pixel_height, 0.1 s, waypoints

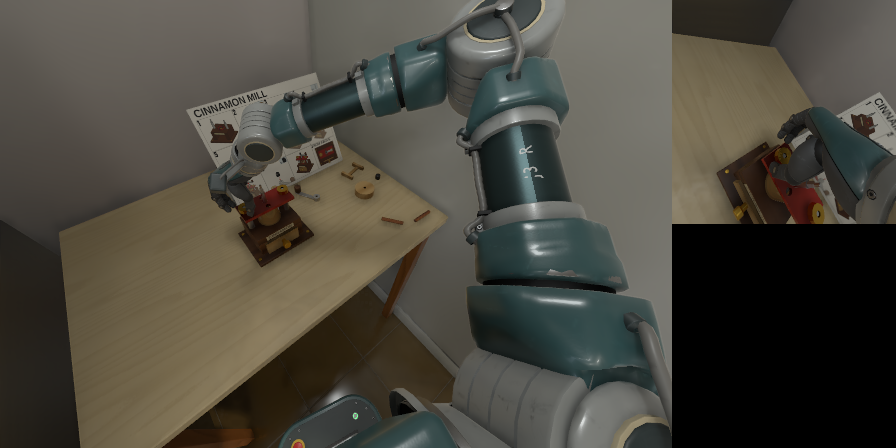R -221 408 384, 0 100 0, -94 0 35, 38, tips 15 19 124, 23 72 125, 6 72 126, -10 40 66, -21 39 59. Base. Camera 554, 0 77 64, 100 0 0

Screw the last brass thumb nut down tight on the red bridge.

R243205145500491500497t501503500i501500500m500500500r500500500l501500500
